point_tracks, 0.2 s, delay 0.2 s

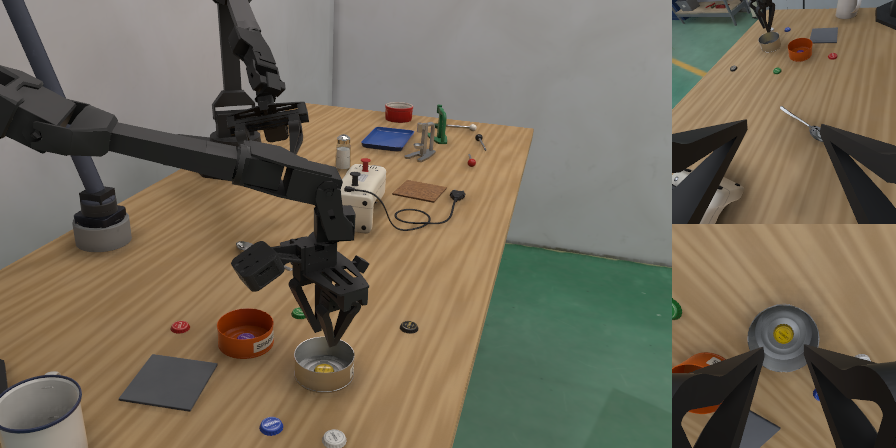R -17 139 811, -2 91 42, 52 37 -77, 36. L -115 -115 1145, 14 92 -37, -98 17 5, 66. Camera 1332, 2 -91 -41
0: (323.1, 247.9, 0.761)
1: (311.3, 320.3, 0.833)
2: (333.2, 342.0, 0.790)
10: (265.3, 104.3, 1.190)
11: (248.7, 164.2, 1.148)
12: (294.8, 155.9, 1.143)

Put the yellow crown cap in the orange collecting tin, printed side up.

0: (324.1, 252.0, 0.764)
1: (312.5, 324.1, 0.835)
2: (334.5, 345.7, 0.792)
